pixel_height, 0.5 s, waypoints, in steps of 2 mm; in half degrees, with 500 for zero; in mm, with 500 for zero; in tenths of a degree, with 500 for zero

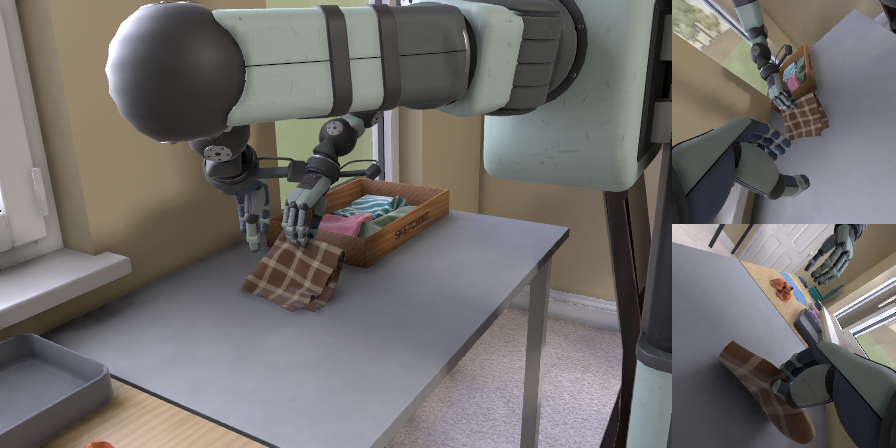R -68 391 1046, -10 99 -11, -57 -15 -81, 0, tips 14 38 102, 16 51 105, 4 49 104, -10 46 103. L -118 290 803, 1 100 9, -3 9 -100, 40, tips 12 -13 104, 18 -66 105, 3 -65 106, -10 -66 102. Base. Camera 1223, -1 33 94, 100 4 0

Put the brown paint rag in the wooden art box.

R294199456496510502500t501514493i500487495m500496498r500500500 L257234466500500500501t500500500i500500500m500500500r500500500 B500500500
